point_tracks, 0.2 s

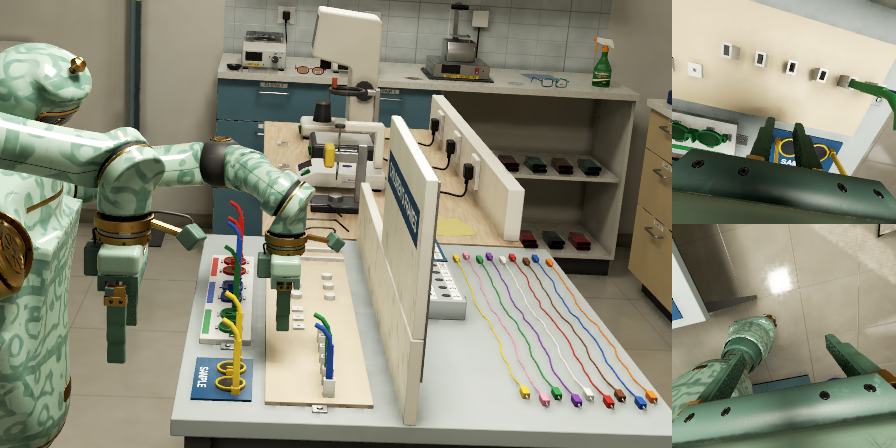R -259 133 1362, -6 96 28, 6 28 -96, 110. L -89 159 1860, -5 96 28, 7 28 -96, 26. Base. Camera 751, 6 -96 -28
0: (122.9, 238.2, 1.329)
1: (128.2, 313.3, 1.424)
2: (114.9, 353.4, 1.300)
10: (284.6, 250.0, 1.826)
11: (281.8, 323.9, 1.838)
12: (281.3, 313.8, 1.882)
base: (0.000, 0.000, 0.000)

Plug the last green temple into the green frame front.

0: (122.9, 238.3, 1.329)
1: (128.2, 313.3, 1.425)
2: (114.9, 353.5, 1.300)
10: (296.9, 261.2, 1.778)
11: (294.7, 337.1, 1.789)
12: (293.8, 326.4, 1.833)
